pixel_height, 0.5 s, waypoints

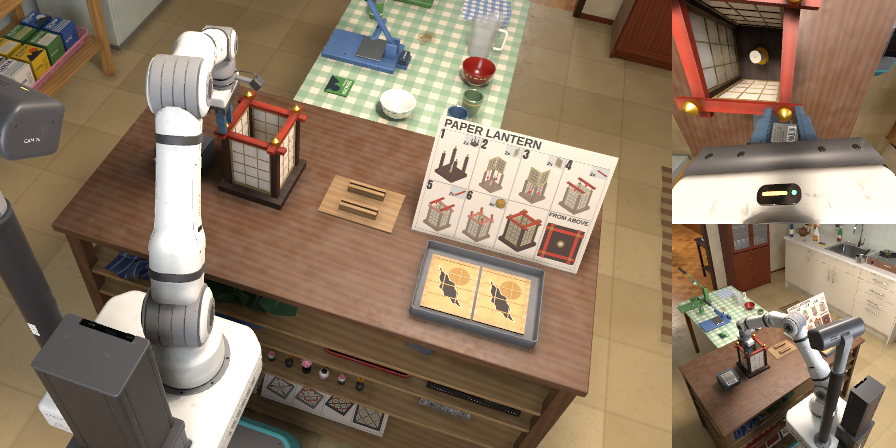R -198 1059 1194, 0 100 0, -20 0 -98, 31. Base. Camera 1282, 5 76 64, 100 -6 0

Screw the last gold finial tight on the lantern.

R224122223500461500469 B500500500
